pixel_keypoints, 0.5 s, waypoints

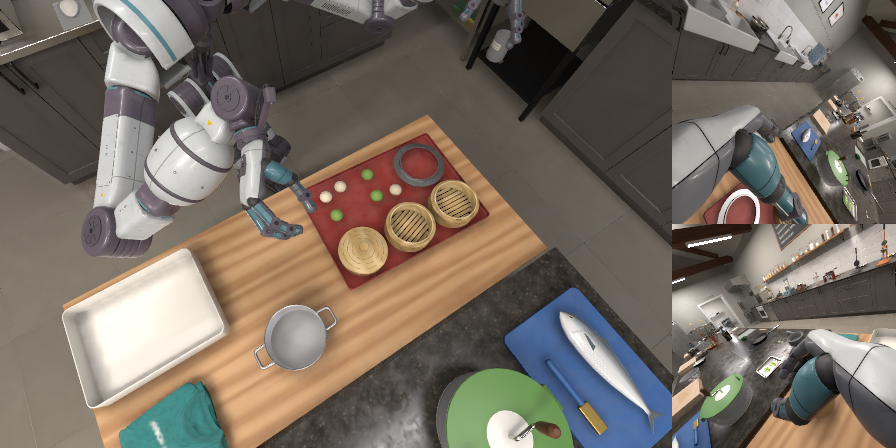R -71 -14 661, 73 59 34, -49 80 -34, 35, tips 22 30 153, 30 83 154, 6 86 154. L 377 -481 812, -29 96 -5, -94 -29 -20, 119, tips 21 14 152, 30 -130 154, 6 -130 154. Base. Camera 996, 0 -38 -92

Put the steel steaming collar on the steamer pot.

R456417536502454566489489563t499499501i500503501m500501500 L665140503629185503677219503t500500500 B500500500
